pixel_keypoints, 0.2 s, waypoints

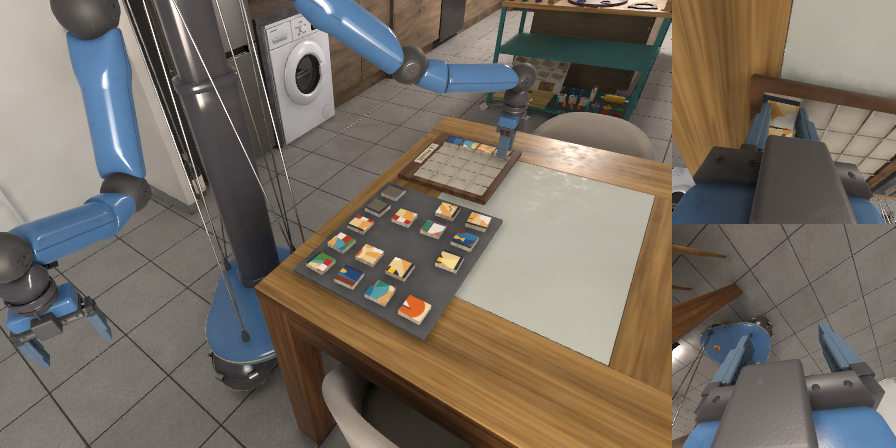R -474 220 731, 8 77 64, -87 37 -33, 94. L 522 -231 1243, 6 76 65, -60 55 -58, 37. Base. Camera 1452, -8 -77 -64

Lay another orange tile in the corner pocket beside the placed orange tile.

R205615500 L675333501662396495671379507 B500500500
